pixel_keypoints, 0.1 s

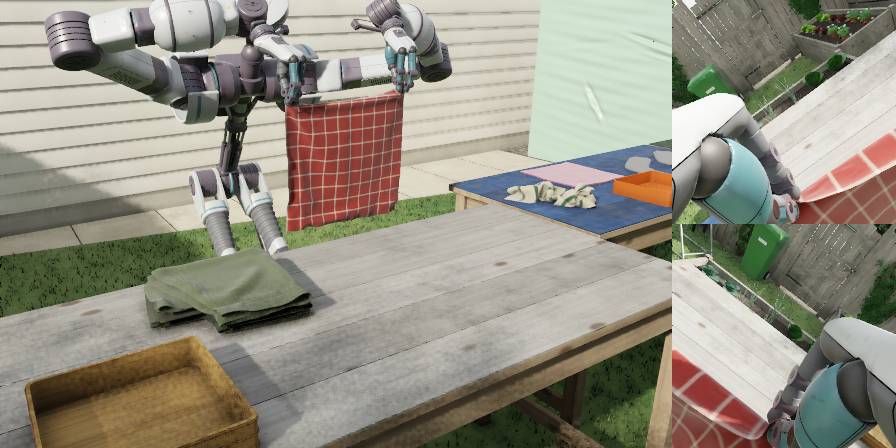R -108 -320 1530, 10 97 22, 62 11 -78, 0, tips 21 40 152, 29 55 152, 7 52 150. L 188 -391 1698, 8 98 21, -42 -16 89, 0, tips 19 -41 153, 29 -54 152, 7 -56 153. Base. Camera 1383, -2 -94 -33

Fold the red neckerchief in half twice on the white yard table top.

R451254503456326503460325503t504526490i500487493m500499499 L563240502564305502567304502t506469488i500513494m499506497
